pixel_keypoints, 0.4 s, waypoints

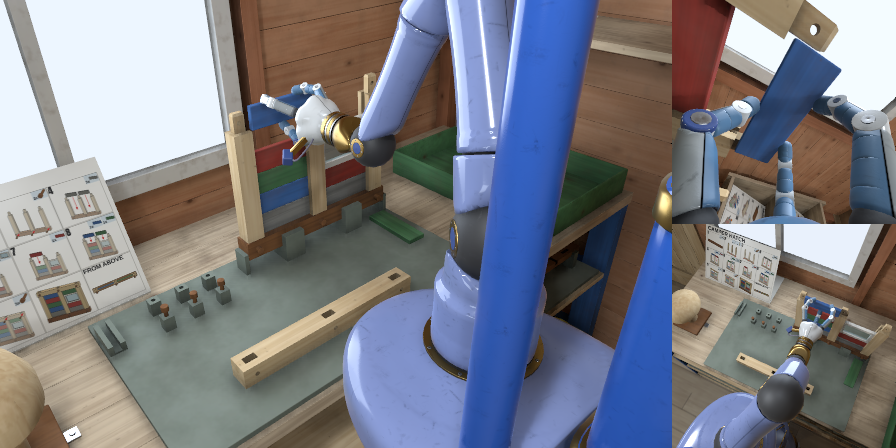R -100 -225 1084, -64 -38 67, -3 -85 -52, 63, tips 0 -36 148, 34 22 147, -35 22 147. Base. Camera 1519, -3 -85 -53

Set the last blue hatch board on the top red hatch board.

R482348505446348502442298510t500518495i494488498m505488498 B500500500
